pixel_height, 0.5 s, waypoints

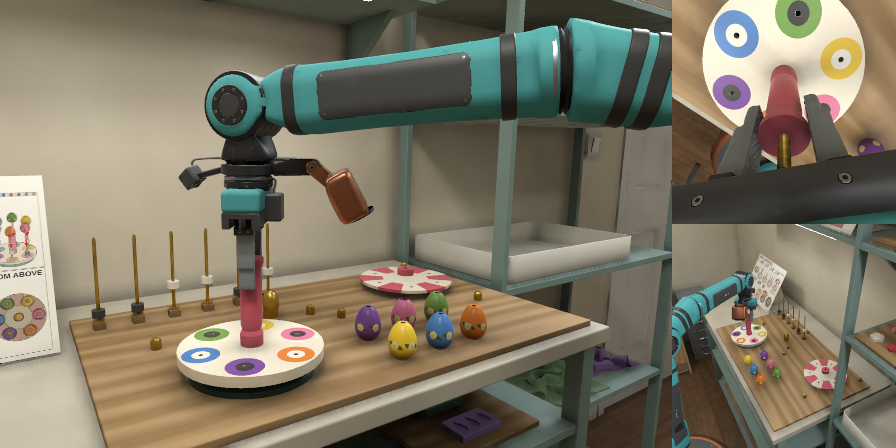R -115 175 653, 0 100 0, 3 0 100, 35. Base. Camera 318, 0 16 99, 100 -1 0

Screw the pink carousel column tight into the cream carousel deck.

R250275143500500500508 B500500500
